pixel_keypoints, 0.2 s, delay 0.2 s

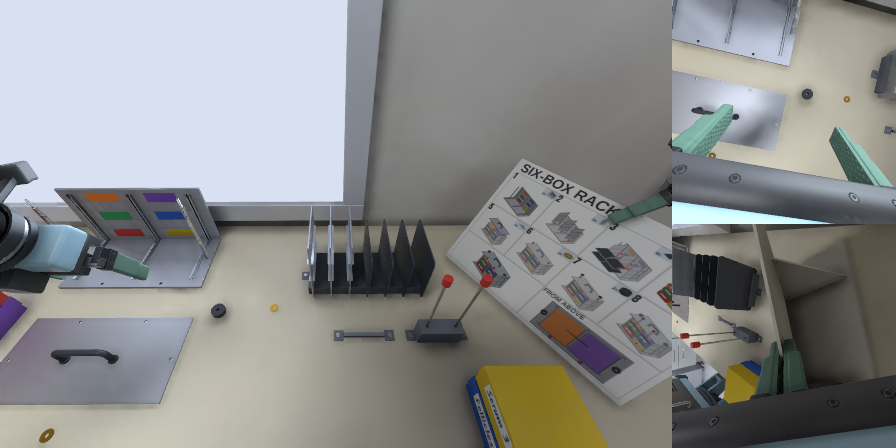R 538 -13 510, -61 48 63, 74 6 67, 3. L -349 70 394, 0 40 91, 100 1 0, 110. Base. Head 0 44. Camera 592, 0 -72 -69

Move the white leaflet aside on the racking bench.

R866434500779487471780490527 L174528500 B500500500 E499500
